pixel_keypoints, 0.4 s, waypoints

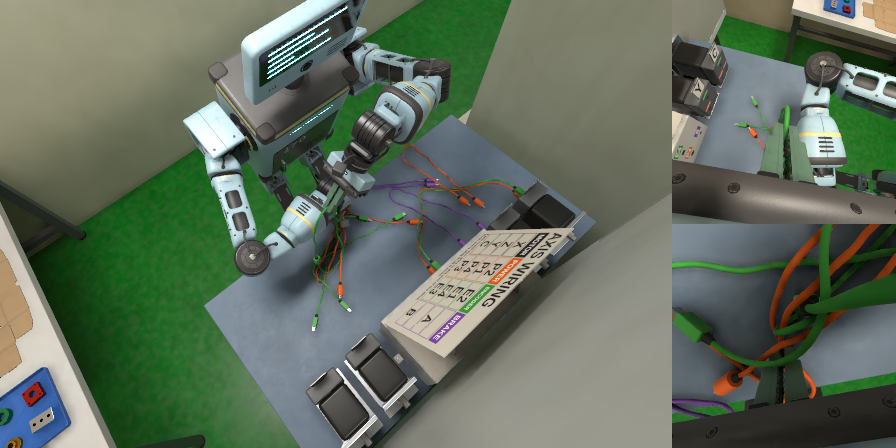R -2 -10 1306, 6 43 90, -76 60 -24, 4. L -13 -44 886, -44 72 54, -65 -67 36, 4. Base. Camera 1198, -7 -43 -90

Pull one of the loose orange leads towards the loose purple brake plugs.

R498468506502490504499493506 L516418491490475490495481493 B500500500
